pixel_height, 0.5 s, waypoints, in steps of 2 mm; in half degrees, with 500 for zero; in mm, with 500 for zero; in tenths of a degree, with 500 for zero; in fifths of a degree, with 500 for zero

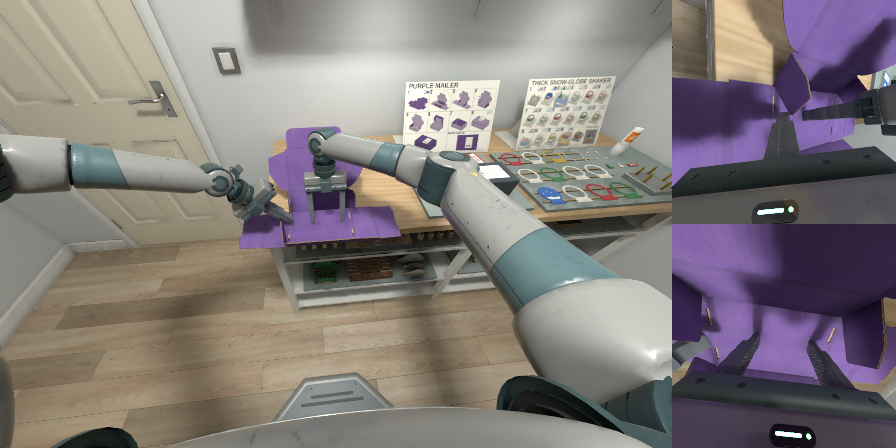R -30 573 525, 3 97 -24, 99 0 11, 88. L -160 551 510, 53 81 26, 76 -59 27, 0. Base. Head -6 49. Camera 1390, 0 75 66, 100 0 0

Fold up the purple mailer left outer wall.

R326221400500499500501 L264229425515488503500 B500500500 E501500
